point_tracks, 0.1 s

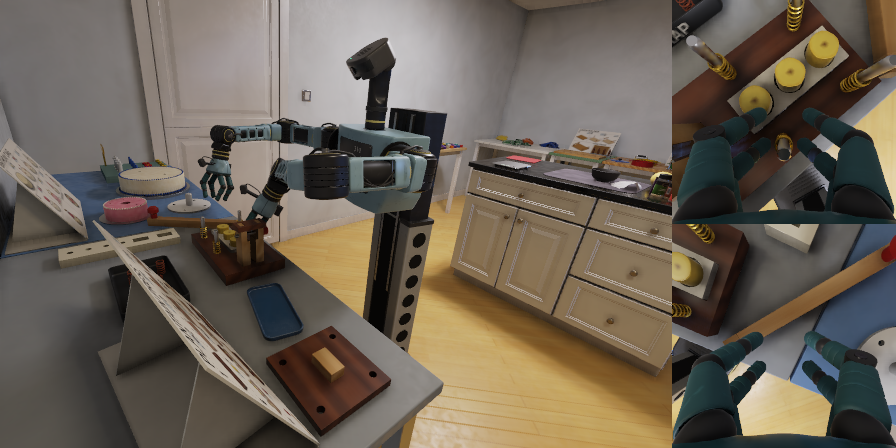R -443 -104 1178, -18 97 15, -89 -22 40, 42, tips 19 -29 131, 19 29 131, -19 29 131, -19 -29 131. L -264 23 997, -53 78 35, 3 -39 92, 36, tips 19 27 131, 19 -26 131, -19 -22 129, -19 23 129. Base. Camera 494, 7 -92 -38
0: (218.7, 162.0, 1.161)
1: (220.9, 196.2, 1.166)
2: (208.5, 193.1, 1.191)
3: (0.019, -0.029, 0.131)
4: (0.019, 0.029, 0.131)
5: (-0.019, 0.029, 0.131)
6: (-0.019, -0.029, 0.131)
10: (267.6, 199.5, 0.956)
11: (252.6, 226.8, 1.023)
12: (247.6, 234.2, 0.971)
13: (0.019, 0.027, 0.131)
14: (0.019, -0.026, 0.131)
15: (-0.019, -0.022, 0.129)
16: (-0.019, 0.023, 0.129)
base: (0.000, 0.000, 0.000)

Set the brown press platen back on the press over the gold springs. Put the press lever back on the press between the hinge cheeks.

0: (218.7, 162.0, 1.160)
1: (220.9, 196.2, 1.166)
2: (208.5, 193.1, 1.190)
4: (0.019, 0.029, 0.132)
10: (267.6, 199.5, 0.956)
11: (252.7, 226.7, 1.024)
12: (247.5, 234.3, 0.970)
14: (0.019, -0.027, 0.131)
15: (-0.019, -0.027, 0.130)
16: (-0.019, 0.027, 0.131)
